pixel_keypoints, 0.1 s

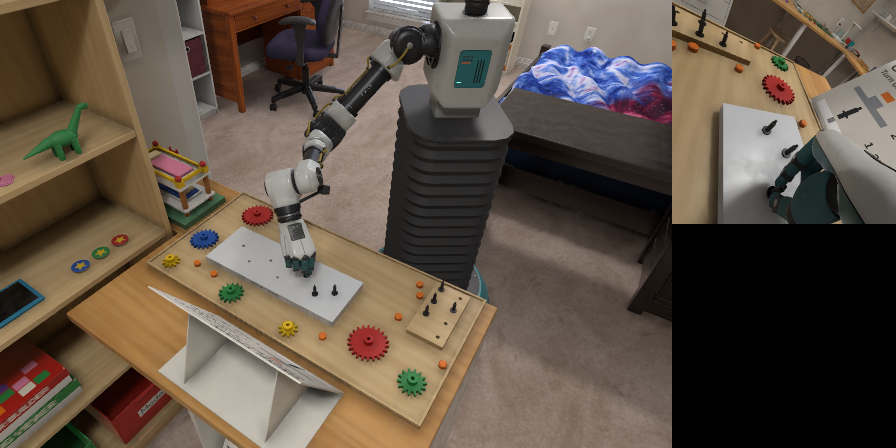R -75 116 1148, 1 78 63, 37 58 -72, 0, tips 15 35 124, 16 56 126, 7 45 63, -10 43 56, -22 42 51. Base. Camera 886, 1 -76 -65

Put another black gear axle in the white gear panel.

R467508495467557498470568492t500492500i499509499m500500502r500499502l501499501 B500500500
